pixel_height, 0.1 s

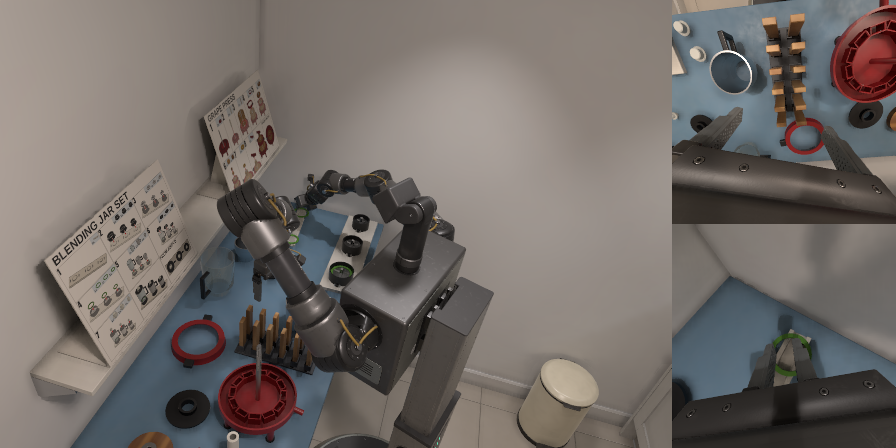R -11 1309 1854, -33 74 58, 87 -1 50, 24. L -76 1093 1129, 0 100 0, -56 0 -83, 110. Base. Camera 1364, 6 60 80, 99 -10 0

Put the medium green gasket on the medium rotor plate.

R301205050500498500500 L270285271 B500500500
